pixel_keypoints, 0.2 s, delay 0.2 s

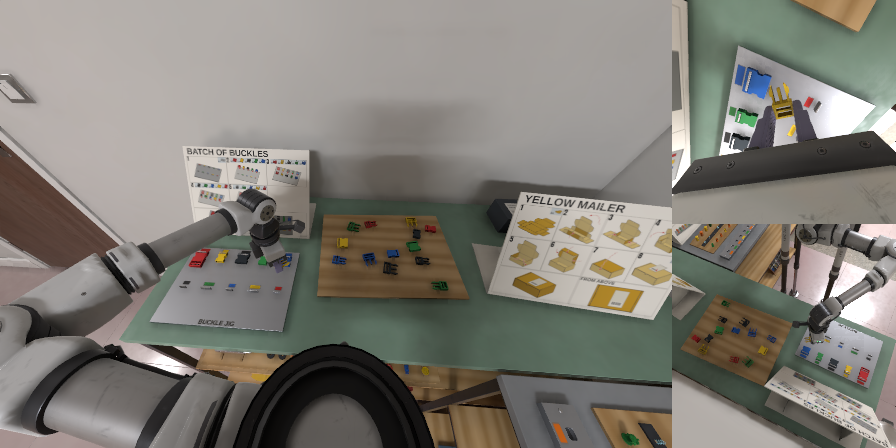R -173 117 650, 0 69 72, 52 62 -59, 25. Base. Camera 624, 0 -69 -73

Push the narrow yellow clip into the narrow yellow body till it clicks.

R384523510396560493401564525 B500500500
